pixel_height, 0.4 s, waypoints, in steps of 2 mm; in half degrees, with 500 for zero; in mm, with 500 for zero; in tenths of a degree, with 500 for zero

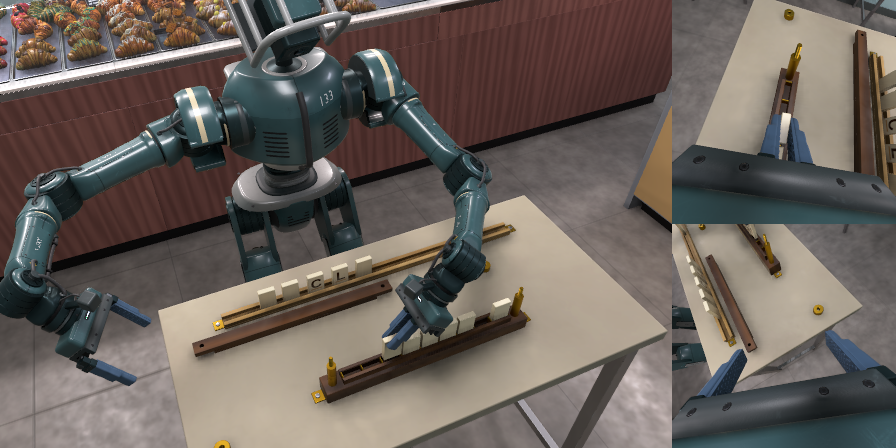R -375 798 565, 65 76 3, 4 0 -100, 110. L 78 880 632, -61 75 -25, -38 0 92, 11. Base. Camera 1834, -2 67 74, 100 3 0

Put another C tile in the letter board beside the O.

R134347518 L390344467500500500489 B500500500
